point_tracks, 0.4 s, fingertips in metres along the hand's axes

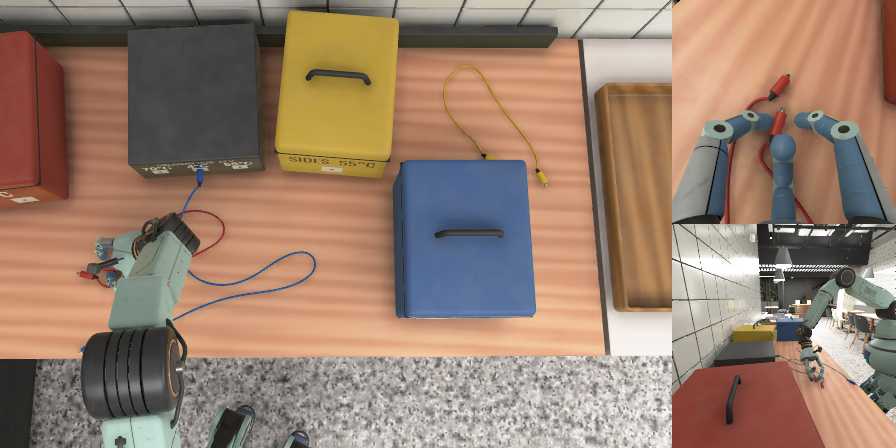R -458 81 1181, -68 21 70, 3 -95 32, 28, tips 0 -23 144, 20 11 147, 18 -11 96. Base. Camera 1192, 2 -18 -98
0: (138.0, 252.2, 1.097)
1: (110.4, 273.9, 1.174)
2: (114.1, 251.0, 1.189)
3 thumb: (0.000, -0.023, 0.144)
4 index: (0.020, 0.011, 0.147)
5 middle: (0.018, -0.011, 0.096)
base: (0.000, 0.000, 0.000)

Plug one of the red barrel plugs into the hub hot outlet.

0: (138.0, 252.4, 1.097)
1: (110.7, 272.4, 1.175)
2: (113.9, 252.7, 1.188)
4 index: (0.011, 0.006, 0.144)
